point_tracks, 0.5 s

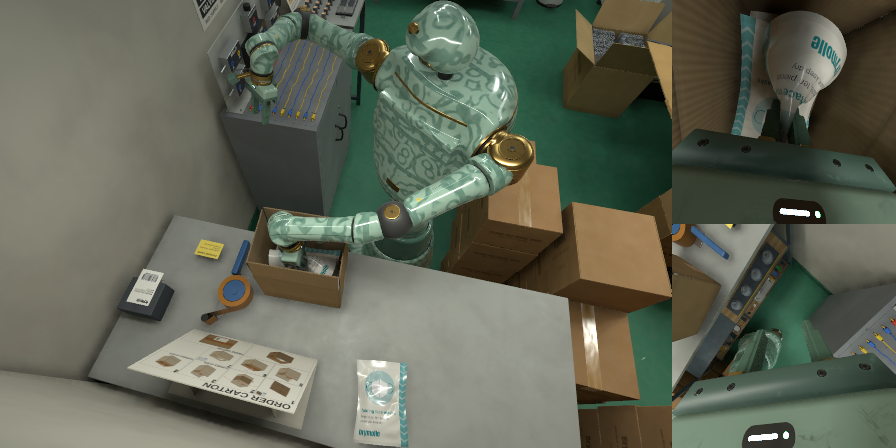R -244 -351 1107, -19 61 77, -62 -68 39, 50. L -103 115 1085, 18 50 85, -18 86 -47, 12. Base. Camera 1148, -2 -49 -87
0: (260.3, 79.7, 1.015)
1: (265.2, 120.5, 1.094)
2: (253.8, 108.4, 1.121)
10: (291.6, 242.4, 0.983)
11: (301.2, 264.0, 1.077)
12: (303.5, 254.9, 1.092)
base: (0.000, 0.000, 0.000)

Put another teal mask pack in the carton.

0: (260.4, 79.7, 1.015)
1: (265.3, 120.5, 1.093)
2: (253.8, 108.4, 1.121)
10: (292.2, 245.4, 0.998)
11: (300.1, 273.1, 1.082)
12: (305.4, 251.0, 1.118)
